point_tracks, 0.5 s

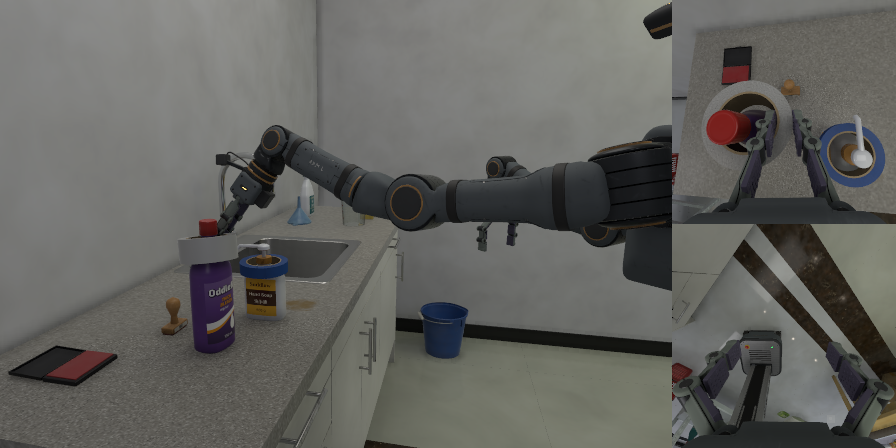R 460 69 1361, 1 98 20, 86 -11 50, 106. L -245 19 1003, -59 78 20, 22 -8 97, 21. Camera 448, 0 -98 -20
0: (498.3, 205.7, 1.337)
1: (480.2, 250.2, 1.329)
2: (510.5, 244.2, 1.393)
10: (250.6, 186.8, 0.979)
11: (223.3, 231.1, 1.023)
12: (214.4, 233.1, 0.983)

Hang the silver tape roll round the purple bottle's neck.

0: (498.5, 205.7, 1.337)
1: (480.3, 250.1, 1.329)
2: (510.6, 244.2, 1.393)
10: (250.5, 186.5, 0.978)
11: (224.9, 230.6, 1.030)
12: (212.7, 233.4, 0.975)
